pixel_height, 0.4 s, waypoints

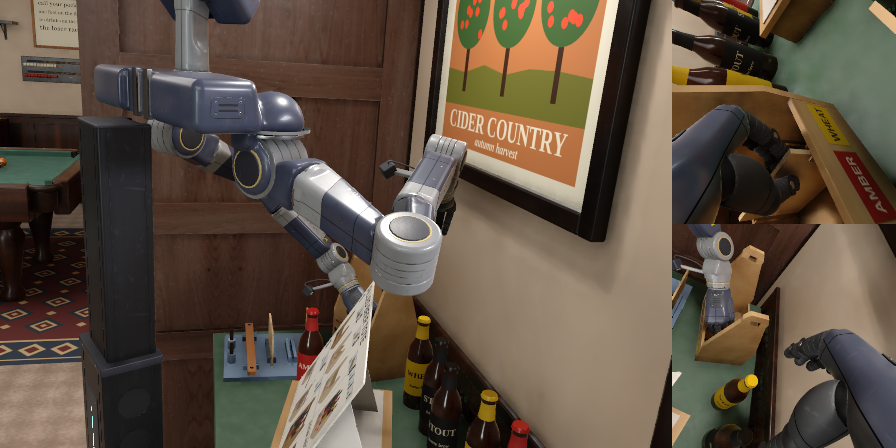R 204 355 1152, -1 100 0, 13 0 99, 96, tips 15 -12 123, 21 106 124, 4 106 125, -13 107 122, -28 104 102. L 131 707 1422, 42 90 11, -31 3 95, 1, tips 15 -38 124, 22 -54 125, 6 -54 125, -10 -43 56, -22 -42 51. Base. Camera 788, 2 27 96, 100 -6 0

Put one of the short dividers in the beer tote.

R423245433 L368338080500500500512t500507500i501492500m500492500r500500503l500502504 B500500500
